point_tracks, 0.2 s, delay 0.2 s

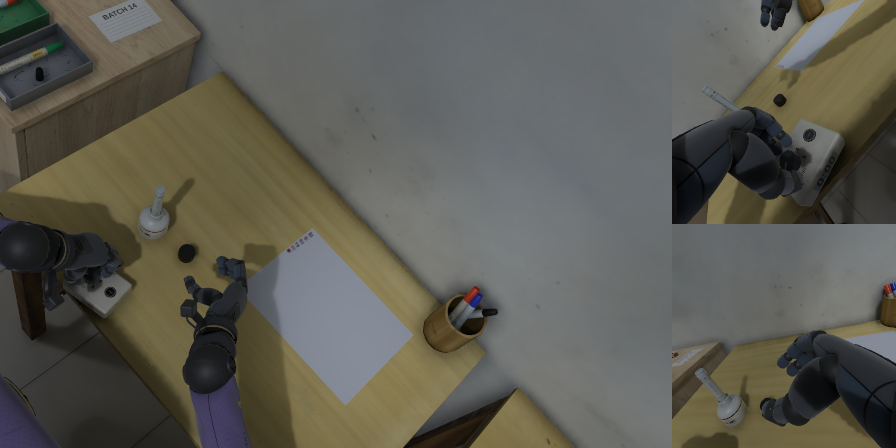R -212 83 1164, -61 -43 67, 79 -37 49, 45, tips 16 10 106, 26 70 106, 7 70 106. L -420 85 1203, -32 44 84, -77 39 -50, 33, tips 17 -16 105, 26 -64 106, 7 -64 106. Camera 1231, 32 -44 -84
0: (245.0, 310.5, 1.084)
1: (189.4, 281.4, 1.148)
2: (223.8, 265.6, 1.179)
3: (0.016, 0.010, 0.106)
4: (0.026, 0.070, 0.106)
5: (0.007, 0.070, 0.106)
10: (91.2, 243.8, 1.102)
11: (74.5, 279.5, 1.190)
12: (103.9, 266.3, 1.216)
13: (0.017, -0.016, 0.105)
14: (0.026, -0.064, 0.106)
15: (0.007, -0.064, 0.106)

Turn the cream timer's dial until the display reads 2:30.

0: (245.1, 310.5, 1.084)
1: (189.6, 281.4, 1.148)
2: (223.8, 265.7, 1.179)
3: (0.016, 0.009, 0.106)
4: (0.026, 0.069, 0.106)
10: (91.3, 243.8, 1.102)
11: (82.4, 276.1, 1.196)
12: (96.5, 269.8, 1.209)
13: (0.017, -0.025, 0.105)
14: (0.026, -0.057, 0.106)
15: (0.007, -0.057, 0.106)
